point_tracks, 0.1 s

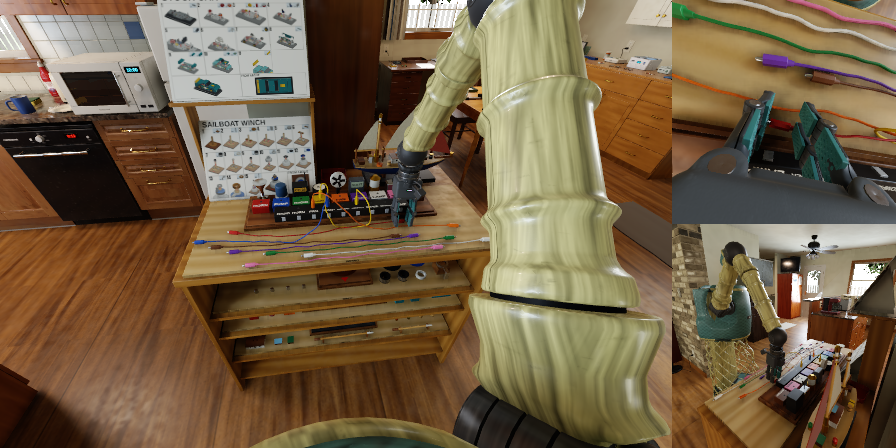R 225 -18 933, 0 85 52, -100 3 -4, 36. Base. Head -29 39. Camera 620, 0 -77 -64
0: (405.9, 184.9, 0.871)
1: (409.2, 217.4, 0.935)
2: (393.0, 217.8, 0.932)
base: (0.000, 0.000, 0.000)
head: (-0.514, 0.689)

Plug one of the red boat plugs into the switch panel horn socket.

0: (406.0, 185.3, 0.871)
1: (407.9, 217.8, 0.935)
2: (394.6, 218.1, 0.933)
